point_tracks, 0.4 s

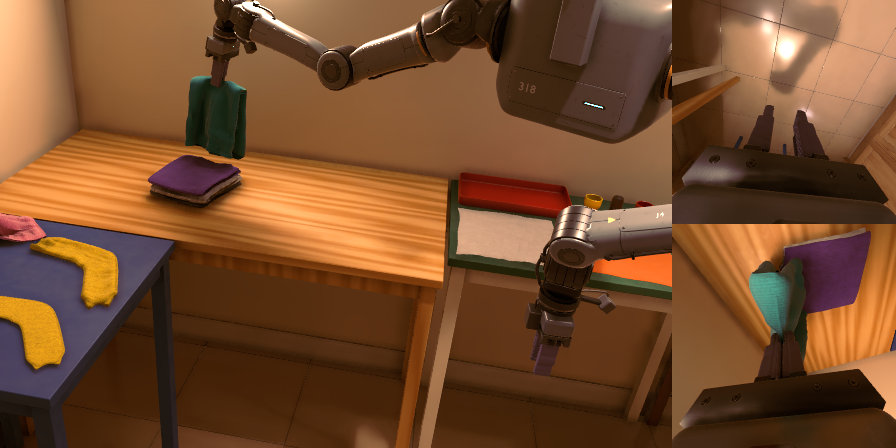R -326 -394 1827, -26 81 52, -37 41 -83, 6. L 374 251 1211, -8 88 47, -12 46 -88, 30. Base. Camera 1628, 7 -88 -47
0: (224.0, 38.2, 1.765)
1: (219.1, 78.9, 1.838)
2: (214.2, 81.2, 1.816)
10: (555.3, 306.9, 1.155)
11: (542.1, 369.8, 1.189)
12: (537.9, 352.1, 1.233)
base: (0.000, 0.000, 0.000)

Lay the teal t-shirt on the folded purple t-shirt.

0: (225.0, 44.6, 1.780)
1: (220.9, 84.3, 1.856)
2: (216.0, 86.8, 1.835)
10: (555.0, 306.9, 1.155)
11: (541.9, 369.7, 1.189)
12: (537.7, 352.1, 1.233)
